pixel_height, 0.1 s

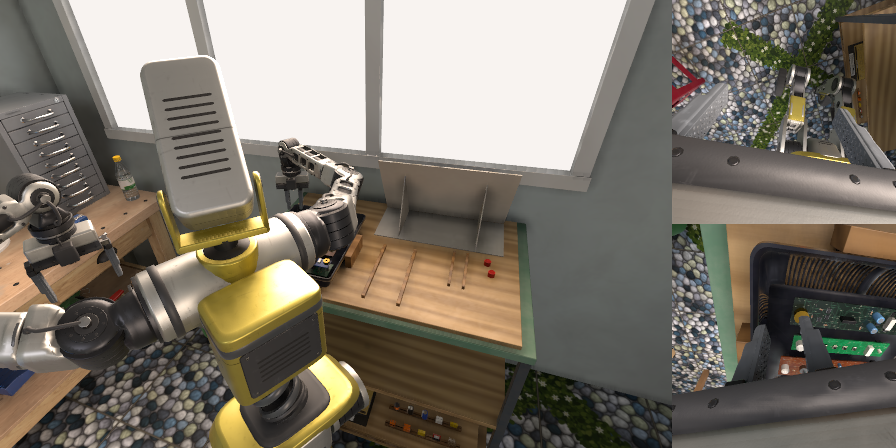R -181 666 1123, -1 99 -13, 100 1 0, 32. L -540 490 556, 0 100 0, 80 0 61, 110. Base. Camera 768, -3 56 83, 100 5 0

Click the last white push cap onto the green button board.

R293196115526477502500 L085281278500500500500 B500500500
